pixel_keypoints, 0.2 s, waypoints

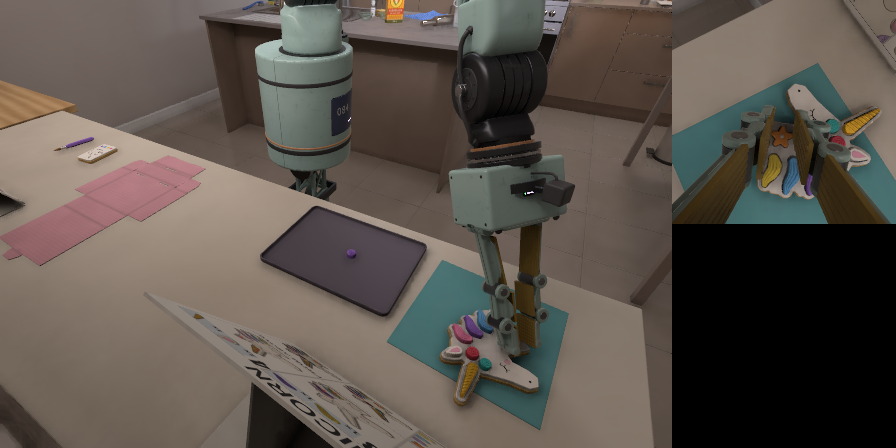R 260 153 512, 16 97 16, -95 20 -24, 23. Camera 486, 0 -78 -62

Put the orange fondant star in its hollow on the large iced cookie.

R672540503690654501668665504
